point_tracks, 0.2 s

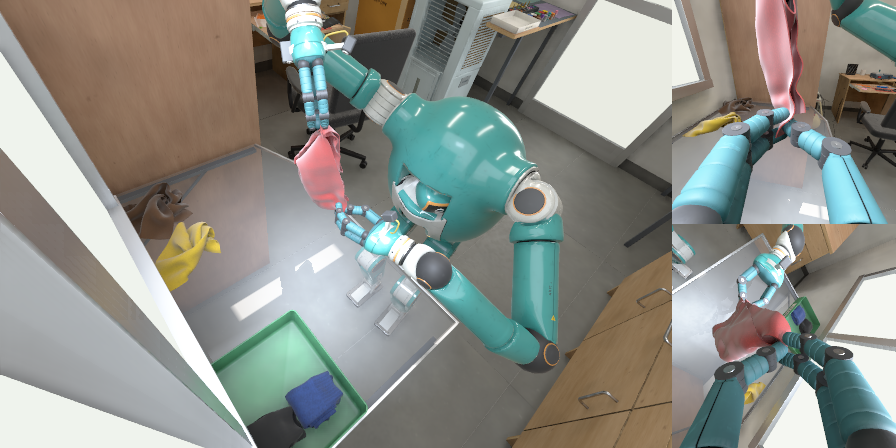R -33 -186 579, 13 96 25, 9 24 -97, 0, tips 0 -5 144, 12 6 146, -12 -1 145. L 13 -30 724, -76 -52 38, 64 -53 56, 0, tips 0 5 146, 12 -2 147, -12 -2 147. Base. Camera 1574, 12 -61 -78
0: (306.8, 46.9, 0.549)
1: (316.5, 120.3, 0.589)
2: (316.8, 119.6, 0.569)
3: (0.000, -0.005, 0.144)
4: (0.012, 0.006, 0.146)
5: (-0.012, -0.001, 0.145)
10: (384.5, 238.4, 0.678)
11: (343.5, 207.5, 0.729)
12: (337.9, 211.9, 0.718)
13: (0.000, 0.005, 0.146)
14: (0.012, -0.002, 0.147)
15: (-0.012, -0.002, 0.147)
base: (0.000, 0.000, 0.000)

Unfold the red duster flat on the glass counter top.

0: (306.8, 46.8, 0.549)
1: (316.5, 120.3, 0.589)
2: (316.8, 119.5, 0.569)
3: (0.000, 0.015, 0.133)
4: (0.012, -0.010, 0.138)
5: (-0.012, -0.013, 0.137)
10: (384.6, 238.4, 0.678)
11: (343.6, 207.5, 0.729)
12: (338.0, 212.0, 0.718)
13: (0.000, -0.019, 0.131)
14: (0.012, 0.018, 0.136)
15: (-0.012, 0.017, 0.136)
